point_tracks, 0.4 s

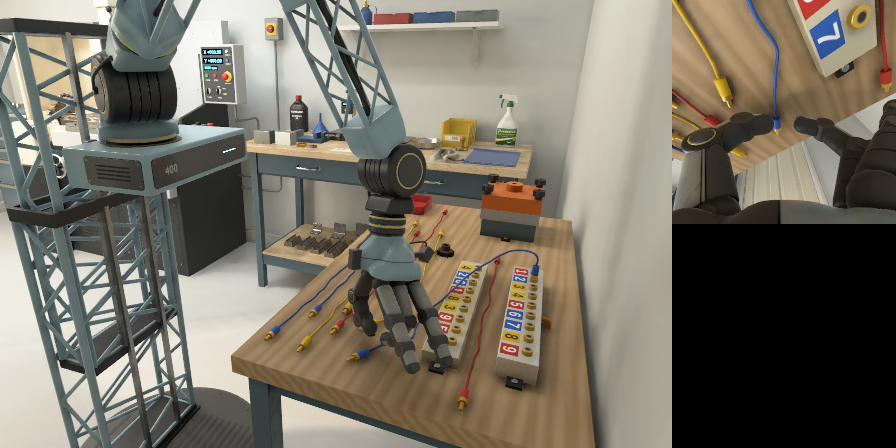R 70 188 749, -6 99 13, 49 15 -86, 24, tips 0 -25 158, 30 125 157, 0 23 160, -30 124 157. Base. Camera 1350, 0 -94 -35
0: (382.8, 266.0, 0.733)
1: (369.7, 331.9, 0.768)
2: (384.9, 341.6, 0.730)
3: (0.000, -0.025, 0.158)
4: (0.030, 0.125, 0.157)
5: (0.000, 0.023, 0.160)
6: (-0.030, 0.124, 0.157)
base: (0.000, 0.000, 0.000)

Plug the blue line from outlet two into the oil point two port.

0: (395.8, 260.9, 0.741)
1: (365.1, 325.8, 0.758)
2: (380.4, 335.4, 0.720)
4: (0.030, 0.124, 0.157)
6: (-0.030, 0.125, 0.157)
